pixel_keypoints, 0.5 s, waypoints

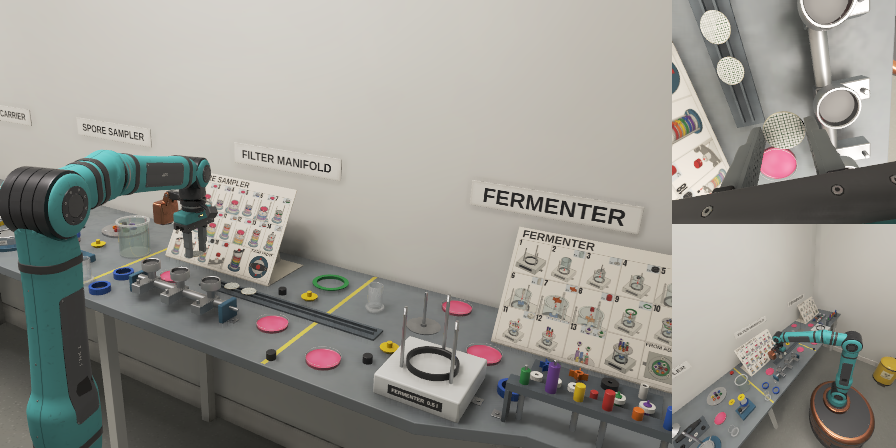R -390 73 1612, -3 94 33, -49 27 -83, 42. Base. Camera 745, 3 -94 -33

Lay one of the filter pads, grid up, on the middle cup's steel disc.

R341491468350549467336559470 B500500500
